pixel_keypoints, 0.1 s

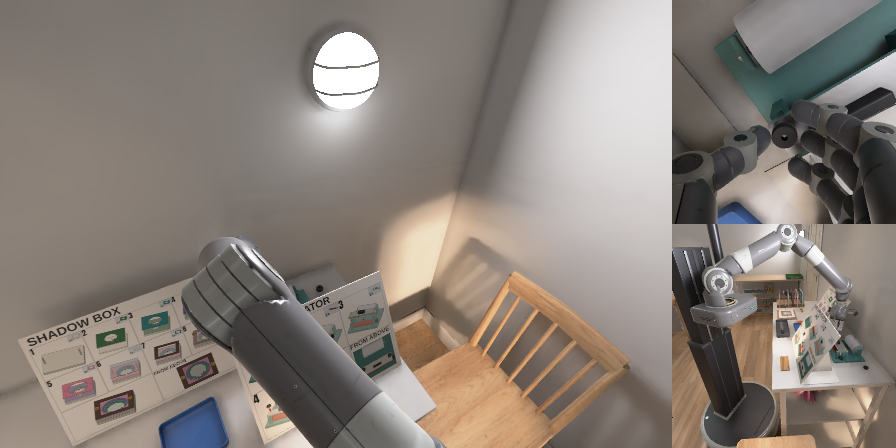R -228 287 963, 0 76 65, 99 7 -8, 28, tips 0 -25 176, 30 15 176, 0 26 178, -30 16 176. Base. Camera 937, 0 -77 -64

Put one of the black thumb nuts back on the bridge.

R415607499412649488431640509t500496500i500510502m500501500r500508502 B500500500
